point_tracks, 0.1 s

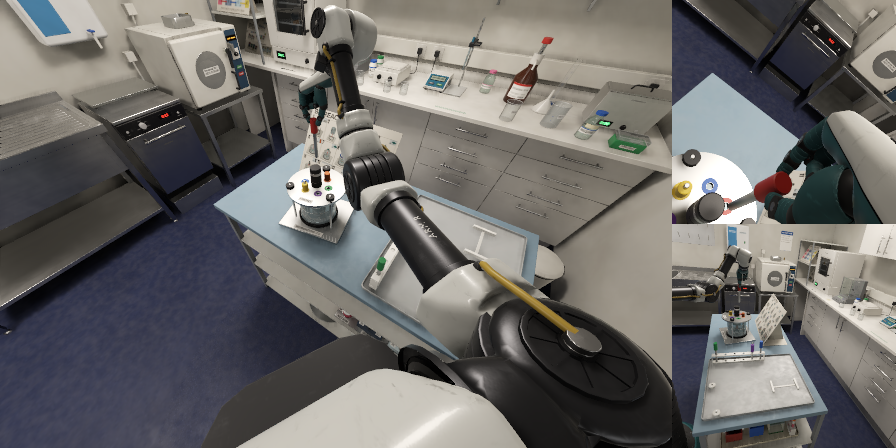R -62 -296 639, -3 65 76, -85 -41 32, 6, tips 15 34 124, 15 64 125, 7 45 63, -10 43 56, -22 41 51. Base. Head -25 50. Camera 688, 0 -64 -77
0: (311.0, 70.2, 0.548)
1: (317.1, 120.4, 0.635)
2: (309.7, 118.1, 0.643)
3: (0.015, 0.034, 0.124)
4: (0.015, 0.064, 0.125)
5: (0.007, 0.045, 0.063)
6: (-0.010, 0.043, 0.056)
7: (-0.022, 0.041, 0.051)
base: (0.000, 0.000, 0.000)
head: (-0.437, 0.871)

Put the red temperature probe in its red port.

0: (309.9, 80.5, 0.584)
1: (314.6, 126.2, 0.673)
2: (309.3, 124.1, 0.680)
3: (0.016, 0.046, 0.120)
4: (0.017, 0.052, 0.121)
5: (0.007, 0.044, 0.063)
6: (-0.010, 0.043, 0.055)
7: (-0.021, 0.041, 0.052)
head: (-0.435, 0.872)
